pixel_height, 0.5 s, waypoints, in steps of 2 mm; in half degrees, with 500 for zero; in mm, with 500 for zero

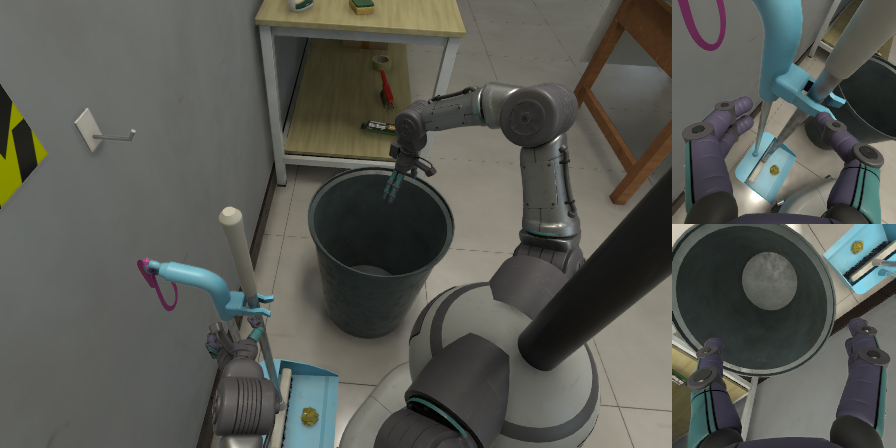R 164 603 627, 0 100 0, -67 0 -74, 83, tips 0 -50 96, 8 49 97, -8 49 97. L -142 576 271, -28 51 81, 90 -15 41, 43, tips 0 28 96, 8 -27 97, -8 -27 97. Camera 1333, 2 76 65, 100 -3 0

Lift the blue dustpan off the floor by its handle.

R401185365 L219342360535509523499t500500500i500500500m500500500
